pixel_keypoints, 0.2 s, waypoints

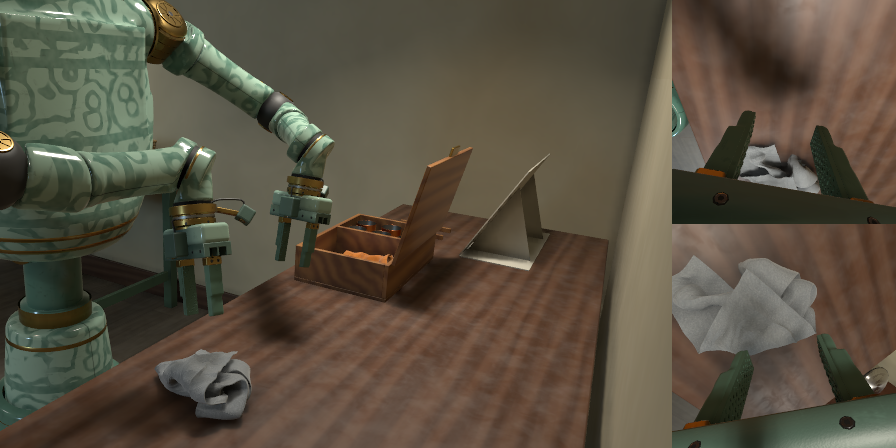R -198 123 858, 11 99 -2, 70 -9 -70, 57. L -82 64 1093, -17 99 4, 80 16 -57, 50. Base. Camera 516, 7 -96 -28

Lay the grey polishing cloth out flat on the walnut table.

R369508562370625536385614537 L476449514479546515456537517 B500499500
